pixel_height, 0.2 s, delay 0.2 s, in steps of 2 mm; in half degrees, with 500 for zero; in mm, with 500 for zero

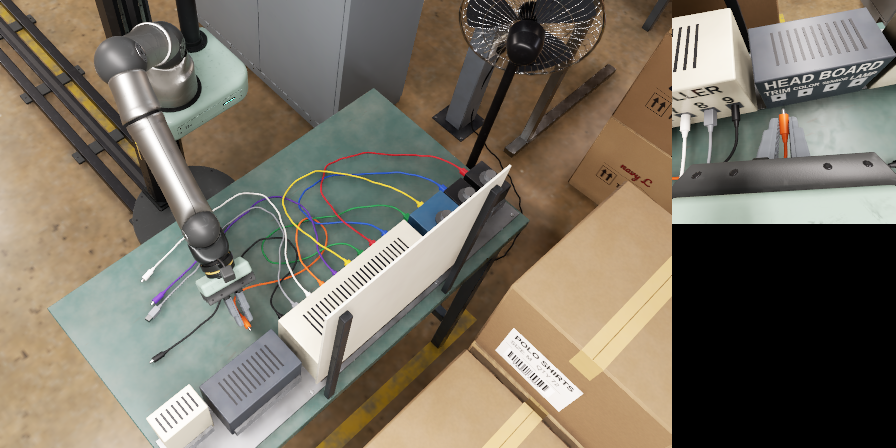R -102 1349 553, 39 74 -55, -81 -1 -58, 12. Camera 2336, 6 86 51, 100 -7 0

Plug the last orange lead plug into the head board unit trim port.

R250330479500486499488
